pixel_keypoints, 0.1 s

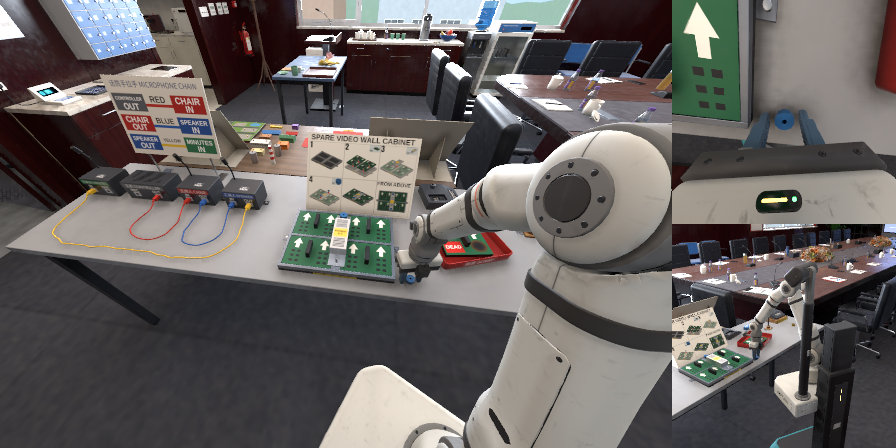R 228 167 688, 1 69 72, 100 -7 5, 42. Base. Camera 1428, 0 -70 -71

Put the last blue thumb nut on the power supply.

R583545500569580502576579499 B500500500
